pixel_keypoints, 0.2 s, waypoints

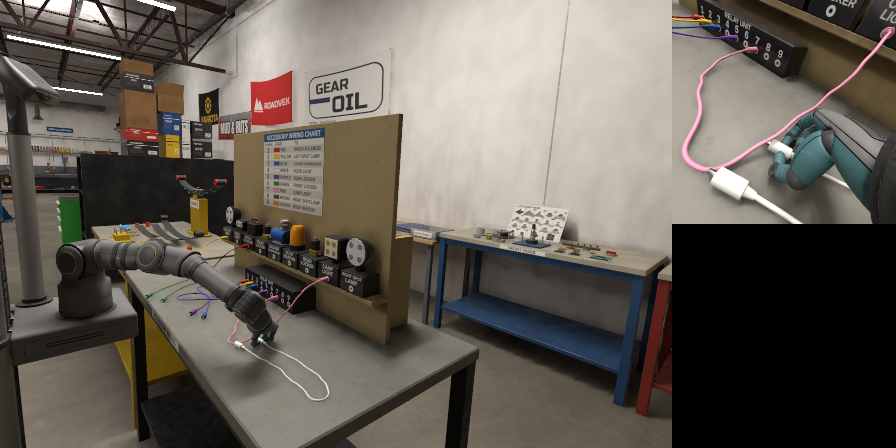R -217 347 1023, -34 86 38, 63 -9 77, 2, tips 14 27 90, 15 49 91, 6 36 55. Base. Camera 1383, 4 -99 -15

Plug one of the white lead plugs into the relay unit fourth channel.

R435623502424676498429674491t502516492i503486492m500500498 B500500500
